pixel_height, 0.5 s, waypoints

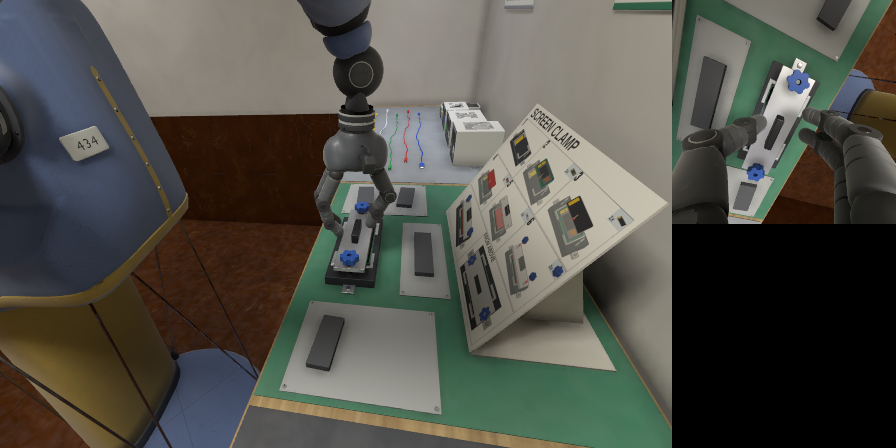R 12 339 553, -6 100 -1, -98 -6 -16, 44, tips 0 -34 176, 15 33 178, -15 31 178. Camera 445, -3 53 85, 100 6 0

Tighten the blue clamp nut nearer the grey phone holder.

R360194104500486499502t500500500i500500500m500502500
